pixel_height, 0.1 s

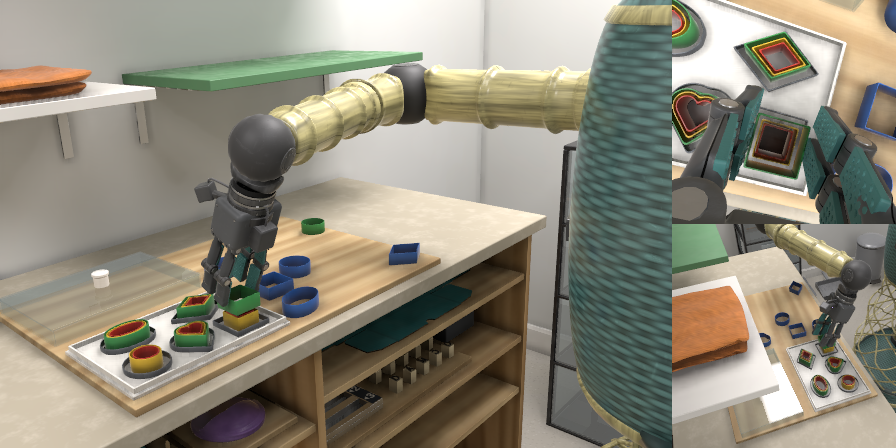R -171 384 922, -29 91 28, 68 -1 73, 45. Camera 469, -1 31 95, 100 4 0

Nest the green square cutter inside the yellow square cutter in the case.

R231281083500500500496
